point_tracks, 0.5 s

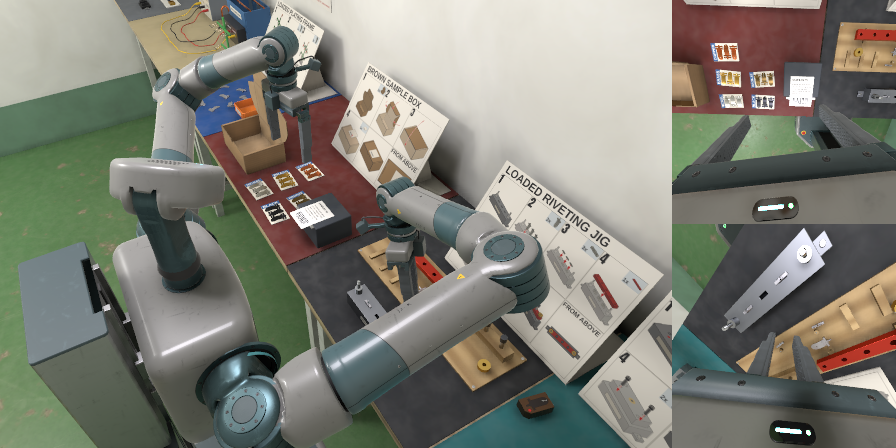R 174 171 1158, 18 88 44, 33 -48 81, 32. L -115 -199 1279, 4 74 67, 62 51 -59, 128. Base. Camera 1804, -4 -74 -68
0: (404.2, 252.8, 1.105)
1: (408.0, 304.2, 1.137)
2: (412.8, 290.6, 1.180)
10: (284.7, 102.2, 1.198)
11: (306.9, 157.3, 1.235)
12: (273.8, 132.9, 1.323)
base: (0.000, 0.000, 0.000)

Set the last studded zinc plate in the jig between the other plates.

0: (412.2, 237.6, 1.186)
1: (416.6, 288.4, 1.200)
2: (434.3, 279.8, 1.219)
10: (284.6, 102.2, 1.198)
11: (306.9, 157.2, 1.235)
12: (273.8, 132.9, 1.323)
